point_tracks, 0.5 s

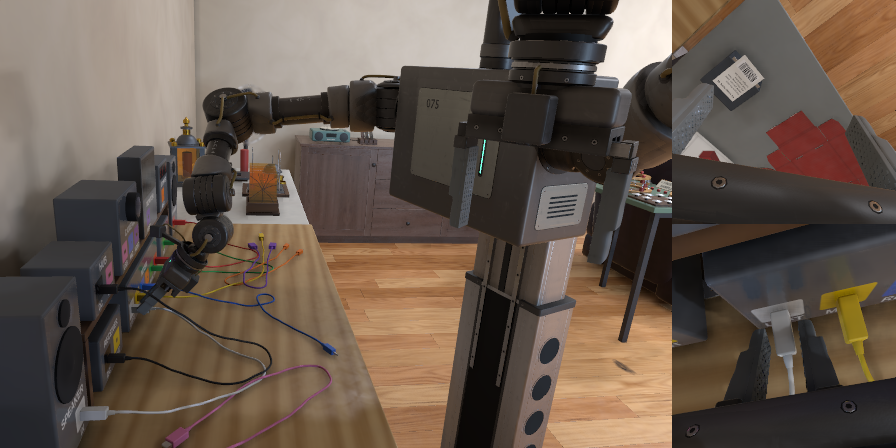R -392 165 1029, -70 71 11, -16 -31 94, 25. L 163 4 432, -6 95 30, 77 23 -60, 110. Base. Camera 534, 6 -95 -29
0: (183.6, 262.3, 1.016)
1: (142.7, 308.0, 1.008)
2: (147.0, 298.1, 1.050)
10: (548.8, 84.1, 0.397)
11: (604.8, 247.4, 0.393)
12: (454.7, 211.1, 0.471)
base: (0.000, 0.000, 0.000)

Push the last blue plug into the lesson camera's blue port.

0: (200.4, 243.3, 0.983)
1: (163.1, 296.4, 0.952)
2: (157.9, 287.2, 0.988)
10: (550.0, 83.9, 0.397)
11: (605.9, 247.3, 0.393)
12: (455.6, 211.0, 0.471)
